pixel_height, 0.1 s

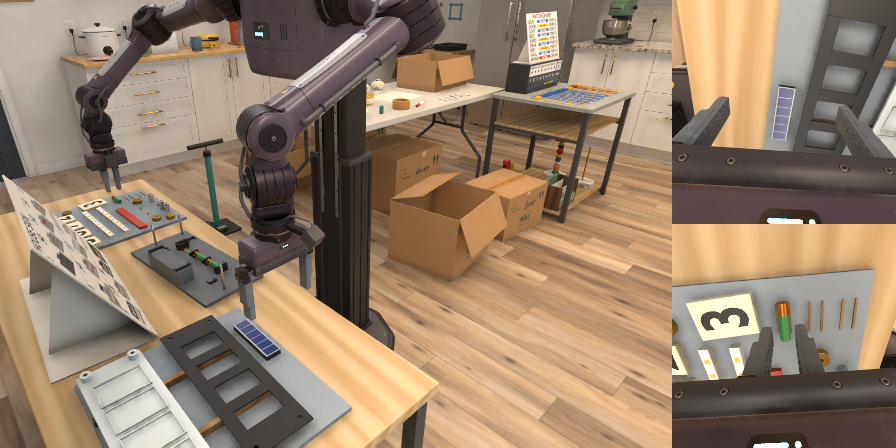R -729 557 1370, 0 100 0, 70 0 71, 22. L -103 462 637, 0 100 0, -71 0 -71, 110. Base. Camera 618, -1 46 89, 100 1 0

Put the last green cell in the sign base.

R113189053 L278294157 B500500500
